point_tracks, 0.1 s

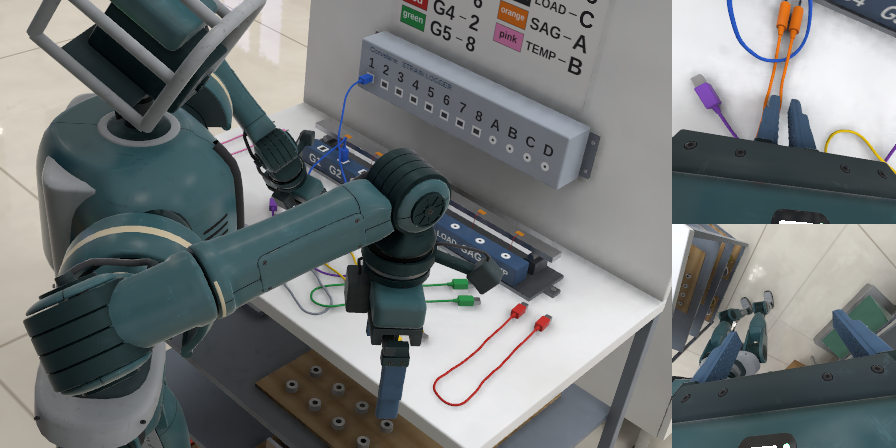R 46 141 1005, -8 82 56, 5 57 -82, 110. L -51 -23 1903, 26 51 82, 77 40 -49, 12. Base. Camera 1090, 8 -82 -56
0: (394.9, 268.4, 0.938)
1: (375.5, 321.2, 1.059)
2: (386.7, 409.3, 0.952)
10: (289.7, 177.0, 1.804)
11: (314.5, 214.5, 1.895)
12: (301.8, 207.9, 1.911)
base: (0.000, 0.000, 0.000)

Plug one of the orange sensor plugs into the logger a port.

0: (395.1, 268.4, 0.938)
1: (375.6, 321.2, 1.059)
2: (386.9, 409.3, 0.952)
10: (289.4, 181.7, 1.810)
11: (314.1, 218.9, 1.901)
12: (301.6, 212.3, 1.916)
base: (0.000, 0.000, -0.001)
